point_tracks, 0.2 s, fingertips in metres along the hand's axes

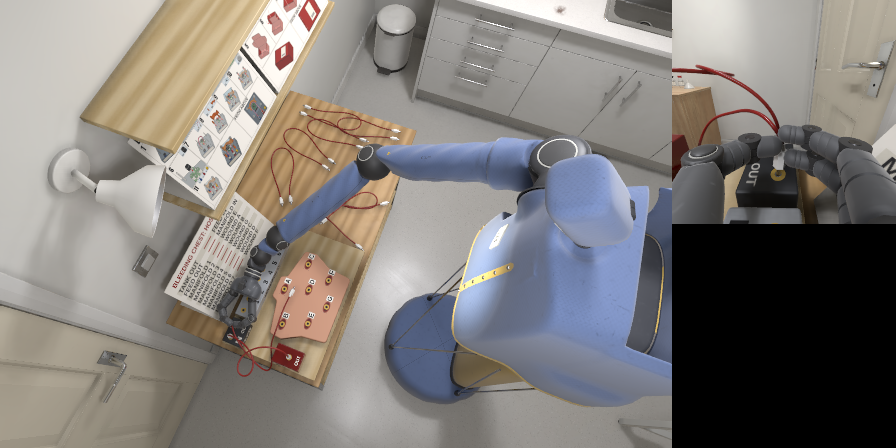R -363 350 1497, -36 91 -20, -93 -33 18, 0, tips 0 -13 159, 15 3 160, -15 11 161. Base. Camera 2438, 0 -38 -93
0: (243.6, 291.9, 1.521)
1: (232.1, 325.8, 1.495)
2: (227.0, 323.7, 1.499)
3 thumb: (0.000, -0.013, 0.159)
4 index: (0.015, 0.003, 0.160)
5 middle: (-0.015, 0.011, 0.161)
base: (0.000, 0.000, 0.000)

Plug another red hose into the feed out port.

0: (243.7, 292.0, 1.521)
1: (232.2, 325.9, 1.495)
2: (227.1, 323.7, 1.499)
3 thumb: (0.000, -0.001, 0.151)
4 index: (0.015, -0.006, 0.155)
5 middle: (-0.015, 0.000, 0.155)
